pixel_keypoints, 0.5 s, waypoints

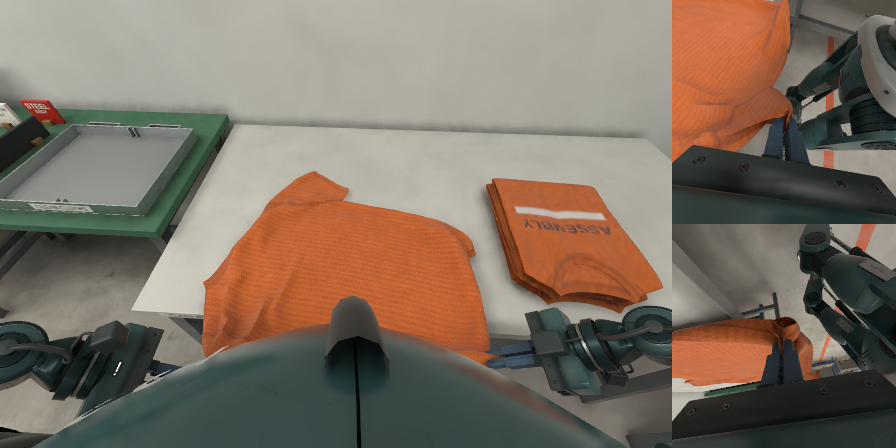R 276 233 479, -64 45 62, -10 76 -64, 3. L -204 235 407, 75 44 50, -2 77 -64, 5. Base. Head 3 50. Camera 1382, 0 -64 -77

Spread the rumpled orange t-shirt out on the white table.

R739683498655681512660720487 L266716500359749504363726496 B501500500 E500499
